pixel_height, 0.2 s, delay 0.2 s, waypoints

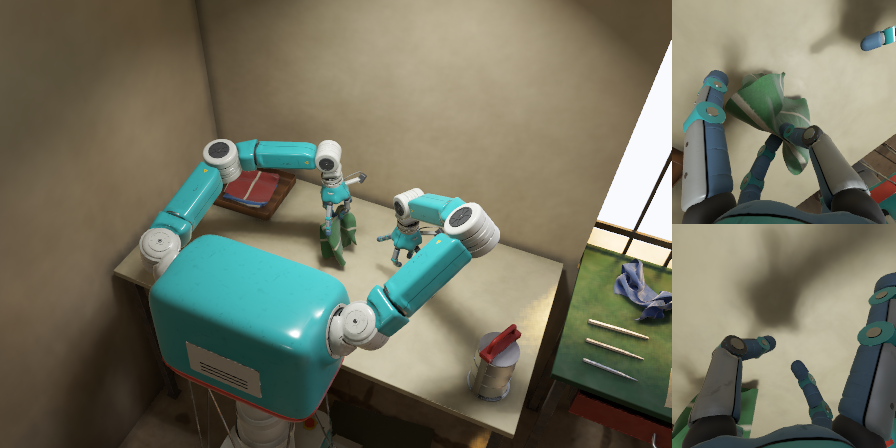R 194 1331 1185, 0 100 -1, -71 -1 -70, 27, tips 0 -21 123, 97 0 108, 0 20 123, -96 0 109. L 9 1286 1314, 14 99 -6, 90 -15 -41, 0, tips 0 3 123, 75 0 122, 0 -11 122, -75 0 122. Base. Camera 1460, 0 71 71, 100 0 0

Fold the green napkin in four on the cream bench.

R403258129500500500501t500500500i500500500m500500500r500500500 L336222156t500490494i499500501m500514492r500500500 B500500500
